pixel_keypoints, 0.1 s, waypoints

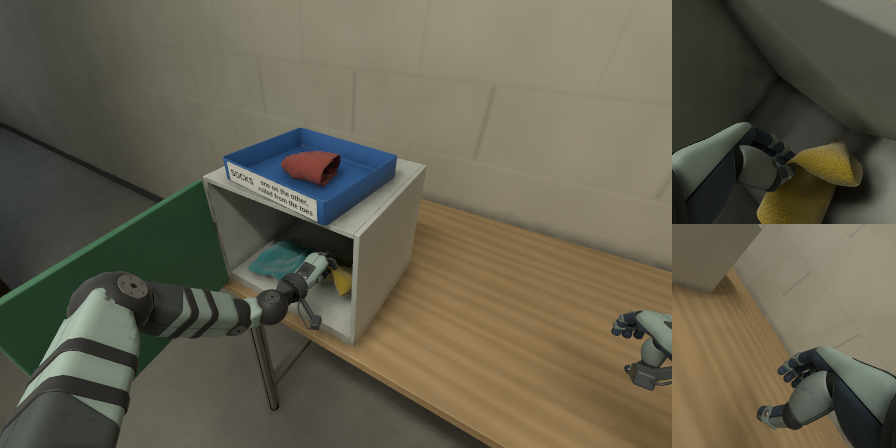R 450 194 492, 8 65 76, 29 -74 61, 45, tips 12 10 105, 18 68 105, 3 68 105, -11 69 102. L -12 116 793, 41 19 89, -38 93 -2, 3, tips 7 -35 103, 17 -49 106, 3 -52 106, -11 -48 103. Base. Head 17 36. Camera 673, 0 -81 -58

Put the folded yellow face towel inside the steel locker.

R844636498793720496782653501t500500500i500499500m500499500r500499500 L467579501490586501493577501t510468481i499522489m501512494r501506497 B500500500 E500500
